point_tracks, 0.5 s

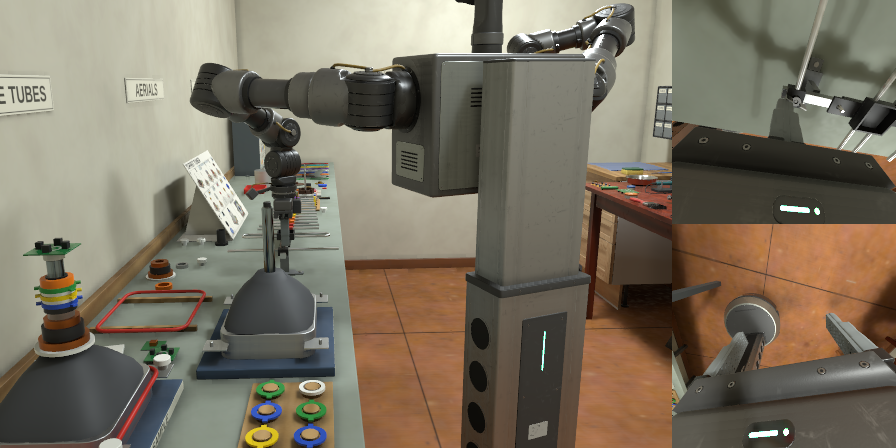R 520 -207 1730, 2 97 23, 88 -13 45, 110. L -135 45 1597, 1 97 23, -2 -23 97, 0. Base. Camera 516, -2 -97 -23
0: (516.7, 109.1, 1.702)
1: (497.5, 152.9, 1.701)
2: (531.1, 149.7, 1.759)
10: (282.9, 195.7, 1.570)
11: (284.7, 239.0, 1.607)
12: (284.2, 240.9, 1.587)
base: (0.000, 0.000, 0.000)

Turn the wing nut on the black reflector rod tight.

0: (516.5, 109.2, 1.703)
1: (497.3, 152.9, 1.701)
2: (530.9, 149.7, 1.760)
10: (274.7, 194.3, 1.596)
11: (276.4, 237.0, 1.632)
12: (275.9, 238.8, 1.612)
